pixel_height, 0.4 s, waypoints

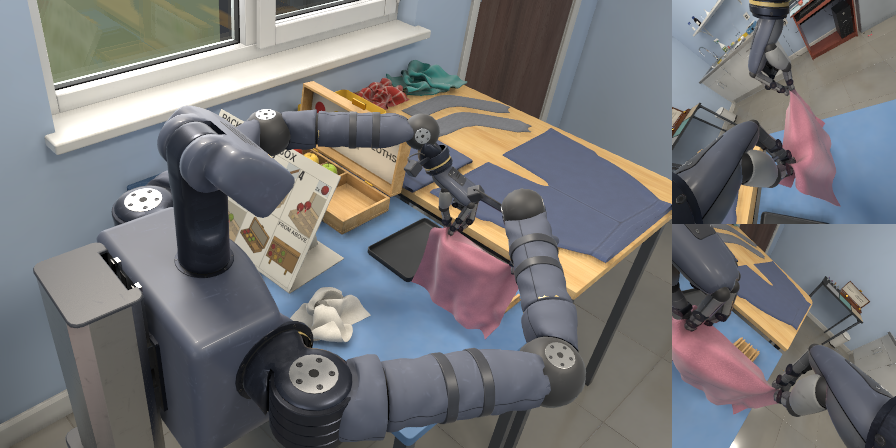R 419 820 990, -1 100 0, 66 1 75, 0, tips 14 37 125, 24 48 125, 7 50 125, -10 43 56, -22 42 51. L 306 828 1111, -1 100 0, -92 0 40, 0, tips 13 -40 125, 23 -48 125, 6 -51 125, -10 -43 56, -22 -42 51. Base. Camera 1061, 4 60 80, 100 -7 0

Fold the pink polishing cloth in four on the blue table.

R519274216501500499500t506536481i495483492m497483490r500499501l501499501 L454238205501502499500t507462480i495516492m498518489r500500500l500500500 B500500500
